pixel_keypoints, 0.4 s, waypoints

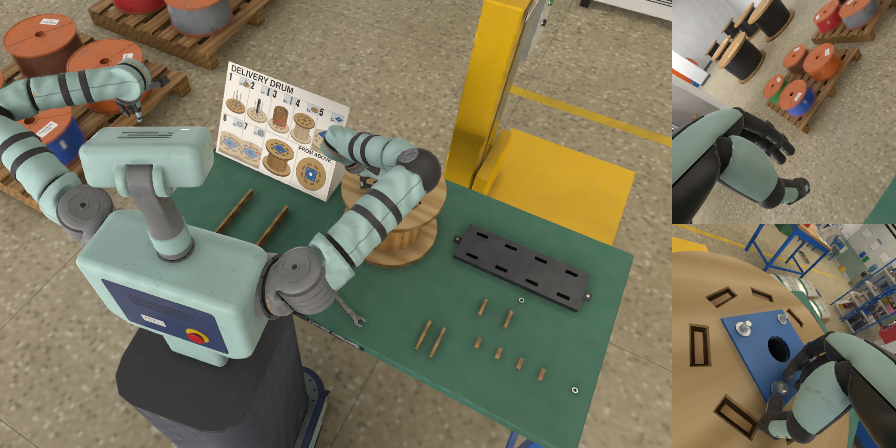R 108 -90 1398, 2 57 82, 99 11 -10, 12, tips 14 22 91, 15 56 92, 6 37 62. L -515 -279 1354, 2 57 82, 73 55 -40, 27, tips 13 -20 104, 18 -59 105, 3 -59 105. Base. Camera 1289, -1 -57 -82

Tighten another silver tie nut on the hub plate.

R542402500537451496542444505t500504499i500496499m500500500 L283281500306344499293329501t500500500m500501500 B500500500
